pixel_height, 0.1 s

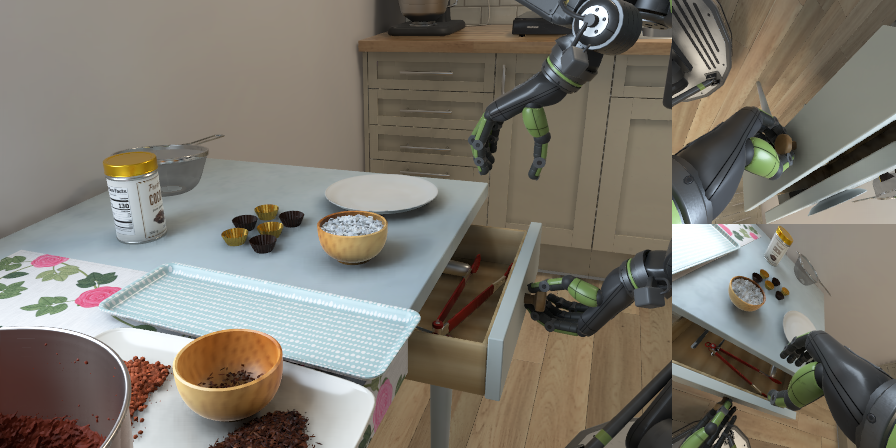R 237 275 869, 1 100 5, -88 -1 47, 54, tips 15 12 125, 21 82 126, 4 81 125, -12 82 121, -28 84 109. L 278 464 832, -78 1 63, 0 -100 1, 10, tips 16 -35 122, 21 -62 123, 4 -59 121, -12 -64 122, -28 -66 109. Camera 504, -1 38 93, 100 4 0

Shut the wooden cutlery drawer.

R507167229500500500501t500500500m500500500r499500500l500500500 L503292038500501503490t504467482i499517494m500501500r500500500l500500500
